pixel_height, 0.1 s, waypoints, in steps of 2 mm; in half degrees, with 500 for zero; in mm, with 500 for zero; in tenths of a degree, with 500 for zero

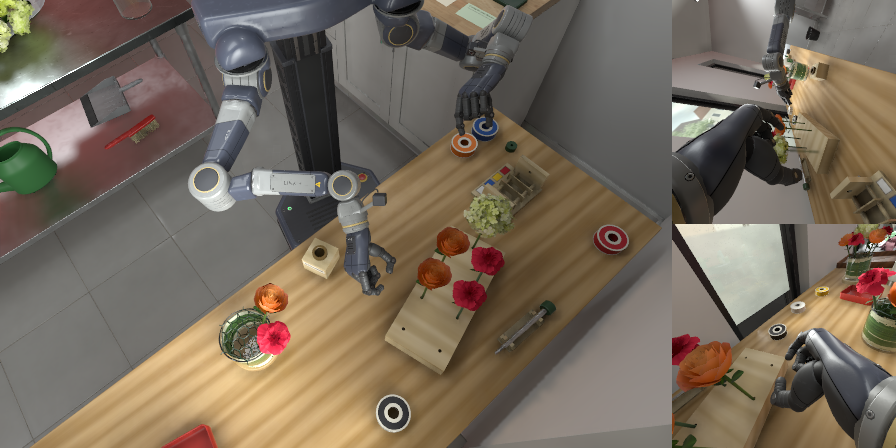R 62 932 352, 65 68 -35, -47 -2 -88, 17, tips 17 24 107, 17 70 108, 6 44 74, -10 40 66, -22 39 60. L 285 830 703, 12 76 -64, 85 25 46, 48, tips 15 -4 125, 15 -90 126, 6 -44 74, -10 -41 66, -21 -39 60. Base. Camera 1938, -5 88 47, 100 6 0

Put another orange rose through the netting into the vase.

R401276497500501500499t500499500i500499500m500500499r501499499l500500500 L474125554501499500499t500500500i500501500m500500500l500500500 B500500500
